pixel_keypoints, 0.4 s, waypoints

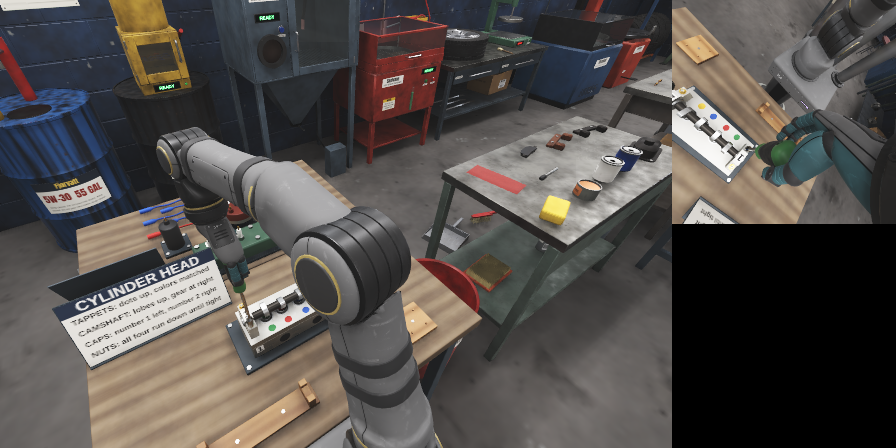R -188 72 595, -20 49 85, 49 80 -35, 39, tips 13 14 105, 20 65 105, 5 65 106. Base. Camera 754, 0 -76 -65

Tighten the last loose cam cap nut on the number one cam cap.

R387513495395543496400572505t500506500i500494500m500493500 B500500500
